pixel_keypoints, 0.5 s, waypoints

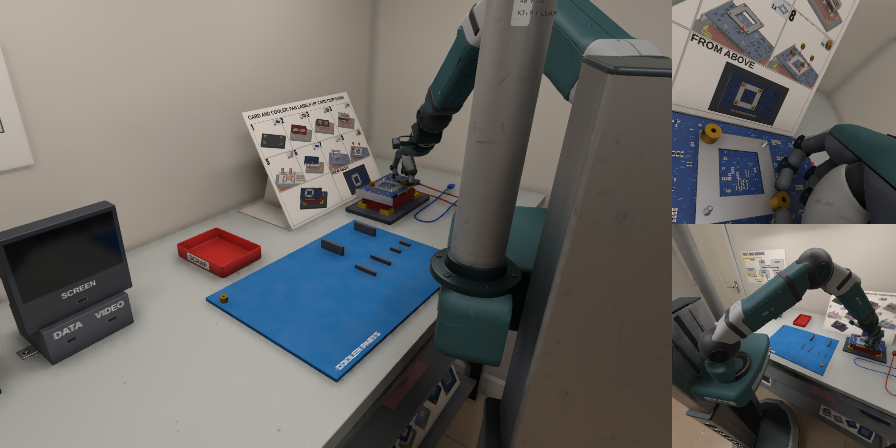R 182 -106 1190, -2 90 43, -21 -42 88, 6, tips 14 32 106, 25 61 108, 6 44 70. Base. Camera 478, 2 -90 -43

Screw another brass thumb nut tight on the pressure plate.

R570375500568442503565439497t500509499i499489498m500500499 B500500500
